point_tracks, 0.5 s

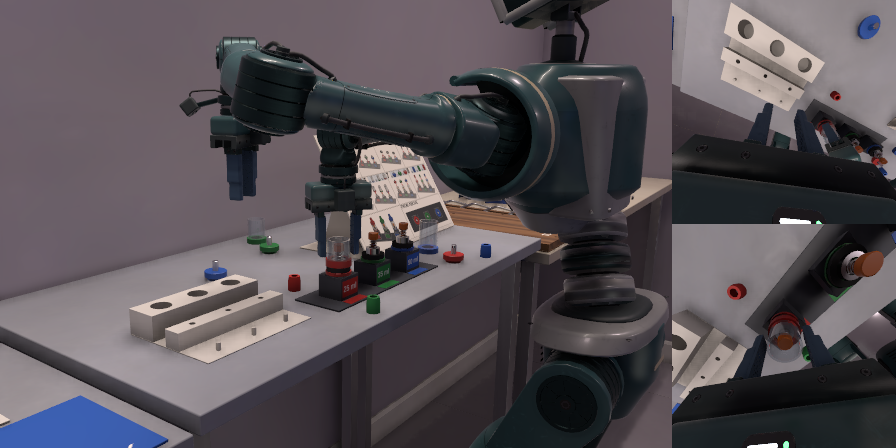R 4 44 1218, 0 98 22, 95 -7 31, 51. L -150 -54 1087, 0 98 22, 38 -20 90, 31. Base. Camera 406, 0 -98 -22
0: (337.4, 181.7, 1.192)
1: (318.4, 249.0, 1.207)
2: (355.7, 245.8, 1.229)
10: (239.9, 114.4, 1.060)
11: (249.7, 187.3, 1.110)
12: (233.7, 192.3, 1.063)
base: (0.000, 0.000, 0.000)

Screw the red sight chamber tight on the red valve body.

0: (337.5, 181.7, 1.191)
1: (330.9, 248.0, 1.214)
2: (343.7, 246.9, 1.222)
10: (239.9, 114.2, 1.060)
11: (249.7, 187.1, 1.110)
12: (233.7, 192.2, 1.064)
